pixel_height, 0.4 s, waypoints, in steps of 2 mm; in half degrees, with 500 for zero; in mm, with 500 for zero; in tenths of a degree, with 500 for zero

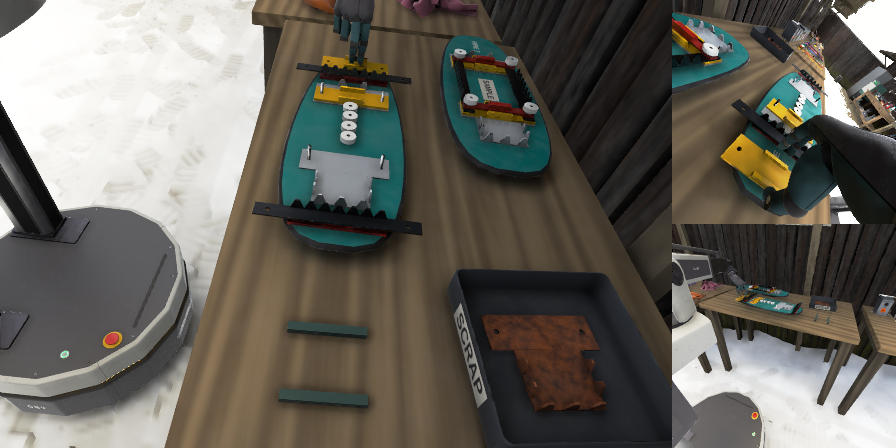R 89 413 889, 0 100 0, -8 0 -100, 54, tips 15 13 122, 23 82 123, 6 82 123, -8 31 78, -18 32 71. Base. Camera 1338, 8 73 68, 99 -10 0

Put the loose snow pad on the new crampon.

R355059451500500500501t499500500i500500499m500500500r500500499l501500500
